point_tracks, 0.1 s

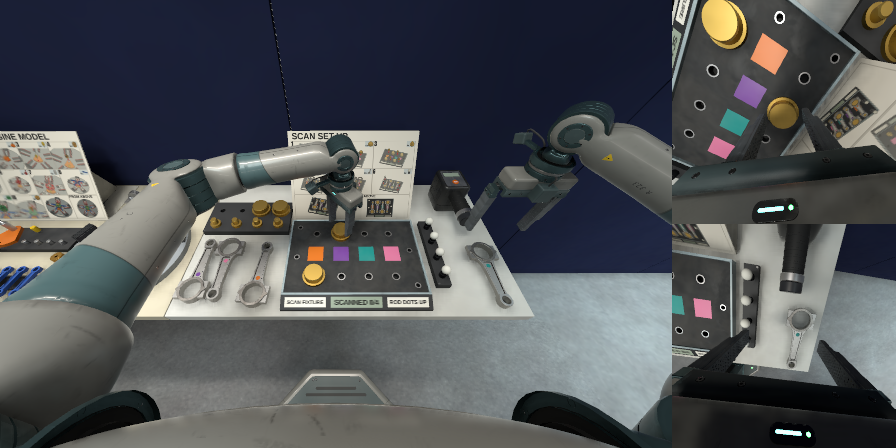R 417 2 582, 0 64 77, 100 0 0, 128. L 14 3 722, 1 64 77, -64 -59 50, 67. Base. Head 0 50. Camera 602, 0 -64 -77
0: (525.7, 188.5, 0.490)
1: (467.0, 223.6, 0.582)
2: (524.1, 223.7, 0.581)
10: (339.6, 196.6, 0.630)
11: (330.7, 216.1, 0.744)
12: (348.3, 232.1, 0.700)
base: (0.000, 0.000, 0.000)
head: (0.001, 0.871)

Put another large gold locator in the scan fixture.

0: (525.7, 188.5, 0.489)
1: (467.0, 223.6, 0.581)
2: (524.1, 223.7, 0.581)
10: (324.1, 185.4, 0.620)
11: (317.5, 207.1, 0.734)
12: (334.5, 222.5, 0.691)
head: (-0.001, 0.872)
